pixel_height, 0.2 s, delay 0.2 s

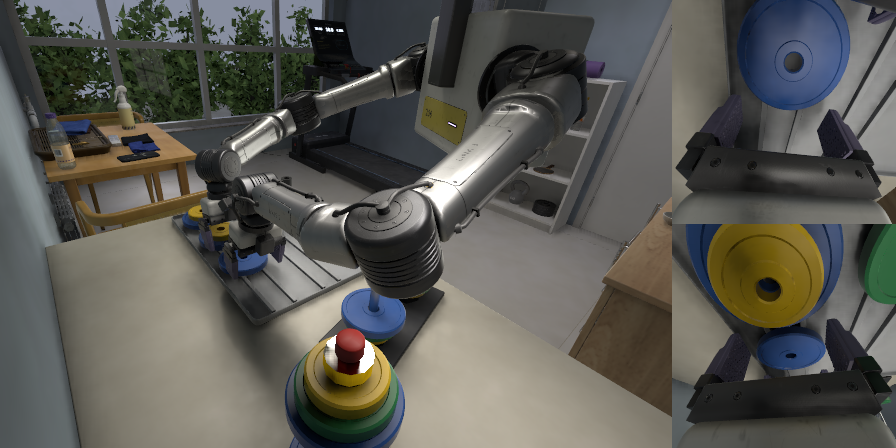R -227 430 695, 11 98 -14, 77 0 63, 94. L -151 431 604, -11 99 13, 77 0 63, 94. Base. Camera 479, 3 48 88, 100 -6 0

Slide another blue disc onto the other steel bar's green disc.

R230238046500500500500 L254261047501500500500 B500500500
